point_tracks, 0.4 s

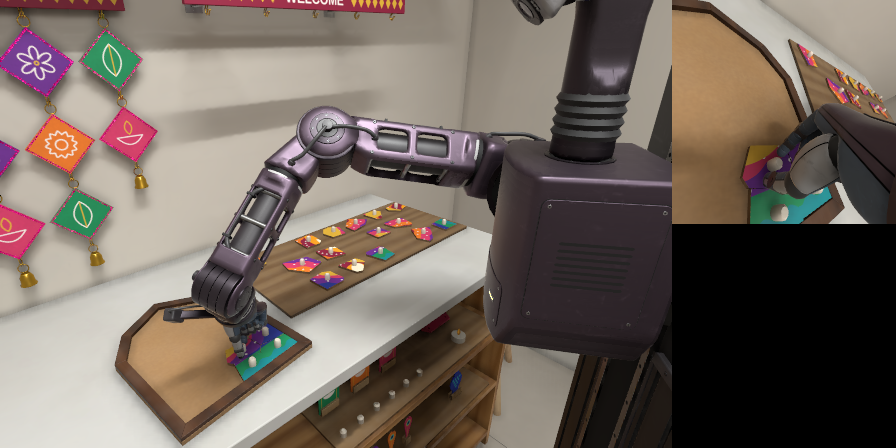R -163 210 693, 3 92 40, -3 -40 92, 12, tips 12 21 105, 13 55 106, 5 37 61, -8 34 54, -18 33 49. Base. Camera 1255, -3 -91 -40
0: (232.3, 284.4, 0.645)
1: (239.6, 349.5, 0.679)
2: (242.9, 337.2, 0.708)
3: (0.012, 0.021, 0.105)
4: (0.013, 0.055, 0.106)
5: (0.005, 0.037, 0.061)
6: (-0.008, 0.034, 0.054)
7: (-0.018, 0.033, 0.049)
base: (0.000, 0.000, 0.000)

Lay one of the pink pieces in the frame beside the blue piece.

0: (231.8, 281.6, 0.643)
1: (239.0, 347.7, 0.675)
2: (242.6, 334.5, 0.706)
4: (0.013, 0.059, 0.106)
5: (0.005, 0.037, 0.062)
6: (-0.008, 0.034, 0.055)
7: (-0.018, 0.033, 0.050)
